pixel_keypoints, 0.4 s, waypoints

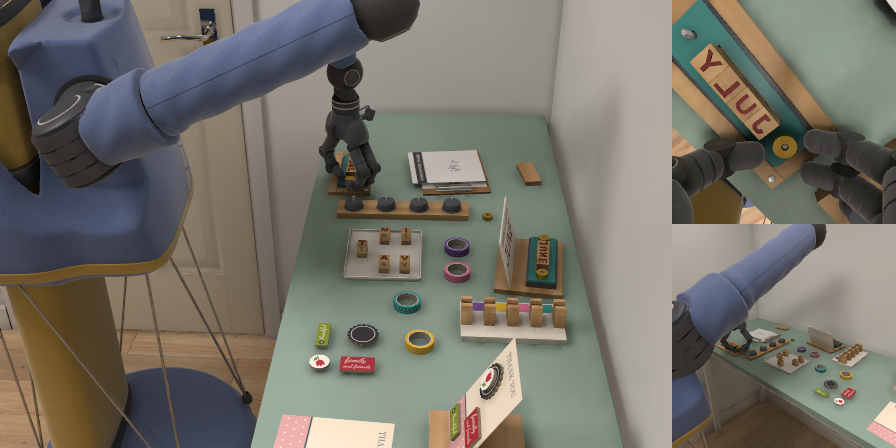R 27 -96 1961, 3 85 53, 66 38 -65, 31, tips 0 -28 159, 15 27 161, -15 25 160. Base. Camera 985, -4 -85 -53

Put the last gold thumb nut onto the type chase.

R511352494504417496521430493t500500500i500500500m500500500 B500500500
